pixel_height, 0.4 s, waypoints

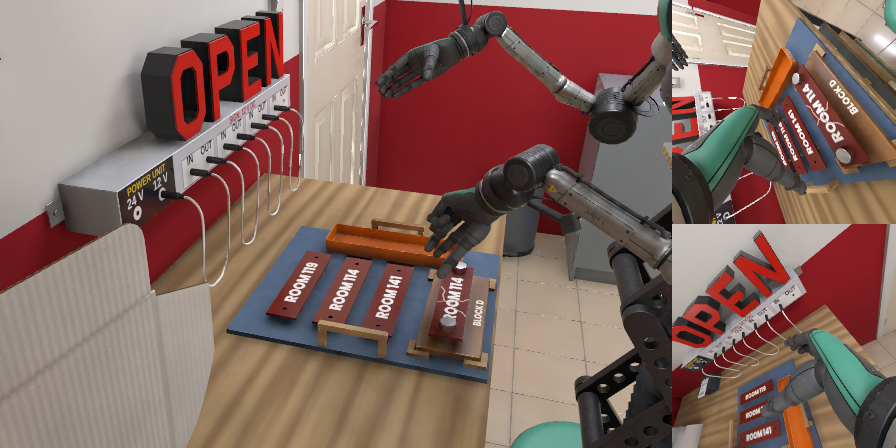R 143 315 1267, -51 39 -77, -71 31 63, 96, tips 15 -12 123, 21 106 124, 4 106 125, -13 107 122, -28 104 102. L 173 498 865, -59 80 -14, -5 -21 -98, 96, tips 15 12 123, 23 -106 124, 6 -106 125, -10 -40 66, -21 -39 60. Base. Camera 633, 1 45 89, 100 -2 0

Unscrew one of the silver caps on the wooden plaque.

R403080317500500500500 L448242146469568510500t500500500i499500500m500500500r500500501l500500500 B500500500
